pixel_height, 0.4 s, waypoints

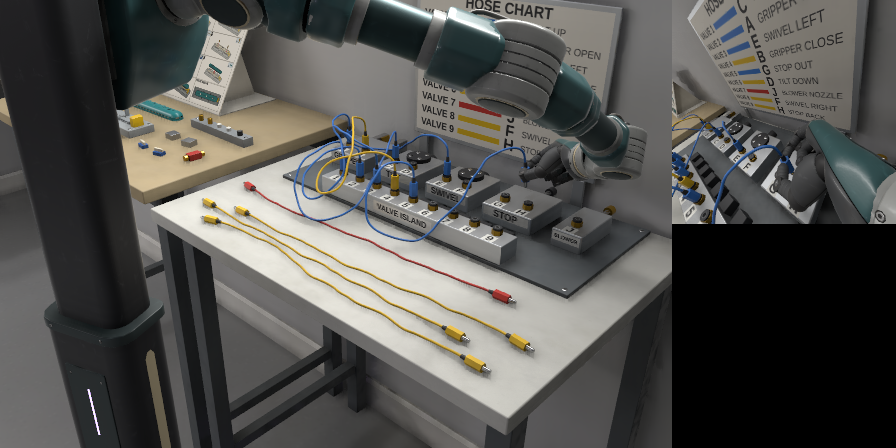R 319 498 1131, -71 60 37, 46 0 89, 1, tips 18 36 106, 18 59 108, 6 45 62, -10 44 56, -22 42 51. Base. Camera 600, -1 46 89, 100 2 0

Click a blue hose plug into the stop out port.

R502177088507500505499t501508497i502492496m500500500r500499500l500500500 B500500500
